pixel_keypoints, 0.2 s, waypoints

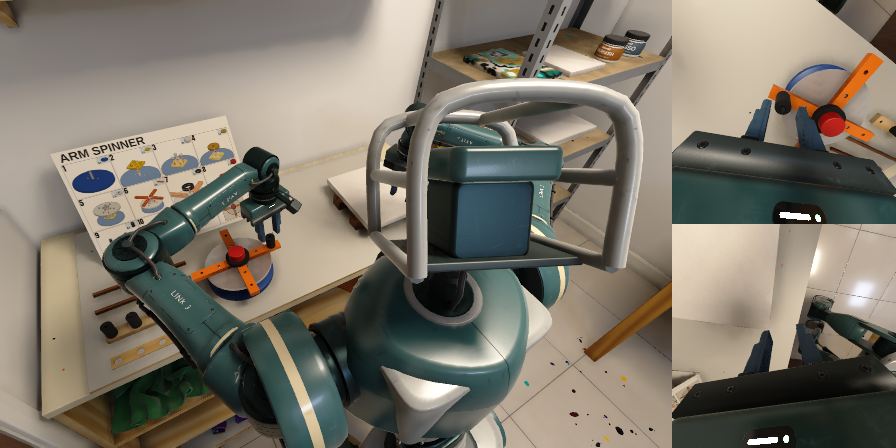R 171 -80 912, -5 71 70, 79 46 -40, 34. L -170 22 882, -6 71 70, -70 47 -53, 36. Base. Camera 771, 5 -70 -71

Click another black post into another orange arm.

R573395500 L416453466412519466432500472 B500500500
